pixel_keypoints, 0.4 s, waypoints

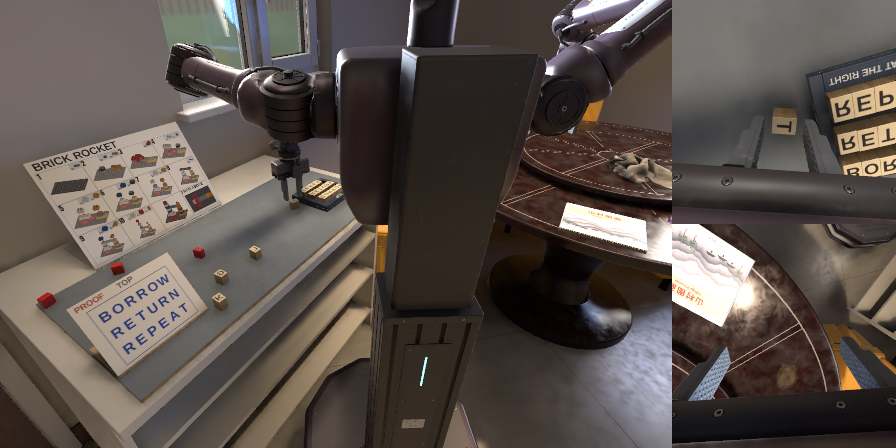R 606 -266 976, 1 85 53, -100 2 -2, 110. L -141 -96 1133, 1 84 54, 82 -31 48, 38. Base. Camera 582, -1 -85 -53

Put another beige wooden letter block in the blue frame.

R728290500 L454413511465460510449467510 B500500500
